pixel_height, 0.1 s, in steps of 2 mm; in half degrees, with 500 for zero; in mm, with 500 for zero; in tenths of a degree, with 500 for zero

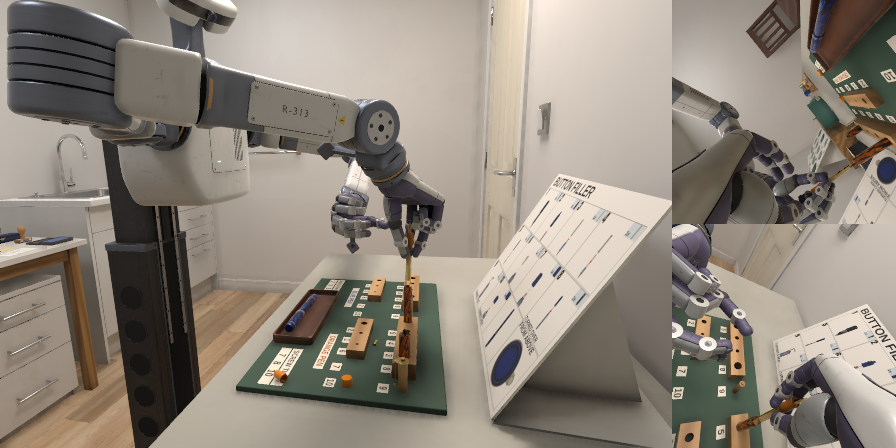R 113 159 612, 3 100 1, 74 -3 67, 0, tips 15 39 124, 24 55 125, 6 54 125, -10 42 59, -21 41 53. L 67 140 708, 60 0 -80, 80 0 60, 30, tips 15 -24 124, 24 -69 126, 6 -69 125, -10 -40 66, -22 -39 60. Base. Camera 1121, -1 18 98, 100 3 0

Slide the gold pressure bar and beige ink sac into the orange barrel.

R407247481t501505498i499497499m501498499r500500500l500500500 L373226490500500500501t500500500i500500500r500501500l500500500 B500500500
